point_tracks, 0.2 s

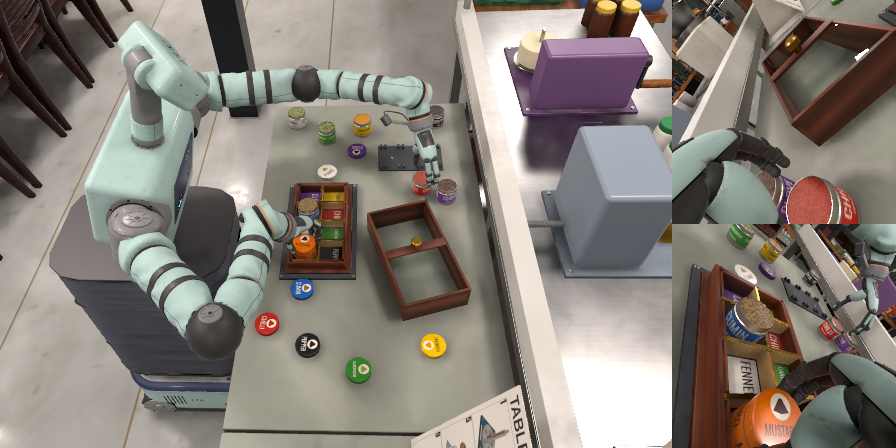R -78 46 1285, 6 63 77, 73 -56 40, 46, tips 14 11 104, 21 69 105, 5 70 104. L 227 -135 1402, 5 64 77, -39 -69 61, 67, tips 13 0 105, 20 -79 106, 6 -79 106. Base. Camera 1873, -5 -64 -77
0: (296.2, 209.3, 1.192)
1: (291.6, 250.4, 1.272)
2: (312.6, 234.4, 1.298)
3: (0.014, 0.011, 0.104)
4: (0.021, 0.069, 0.105)
5: (0.005, 0.070, 0.104)
10: (426.0, 135.6, 1.310)
11: (414.4, 160.6, 1.429)
12: (430.9, 181.8, 1.376)
13: (0.013, 0.000, 0.105)
14: (0.020, -0.079, 0.106)
15: (0.006, -0.079, 0.106)
base: (0.000, 0.000, 0.000)

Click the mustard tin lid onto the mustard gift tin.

0: (296.6, 209.7, 1.193)
1: (293.8, 249.1, 1.275)
2: (310.2, 236.8, 1.296)
3: (0.016, 0.048, 0.093)
4: (0.019, 0.052, 0.103)
5: (0.005, 0.051, 0.100)
10: (426.4, 135.7, 1.310)
11: (414.8, 160.6, 1.429)
12: (431.4, 181.9, 1.376)
